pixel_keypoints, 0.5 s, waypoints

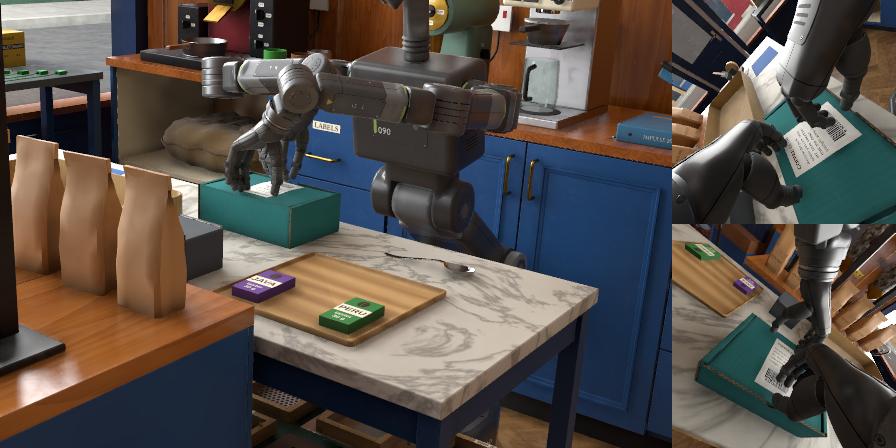R -98 -102 1975, -8 97 24, -60 15 -79, 16, tips 15 32 124, 21 62 125, 4 62 125, -12 63 122, -28 65 110. L -148 -72 1881, -3 98 20, 79 14 -59, 60, tips 15 -9 124, 21 -84 125, 4 -84 125, -13 -85 121, -28 -87 109. Base. Camera 603, 5 -95 -30

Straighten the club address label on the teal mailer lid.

R419325512433406519414416510t500488500i500512500m500512500r500512500l500512500 L432351511449447510415439511t499500500i501497501m500501500l500500500 B500500500
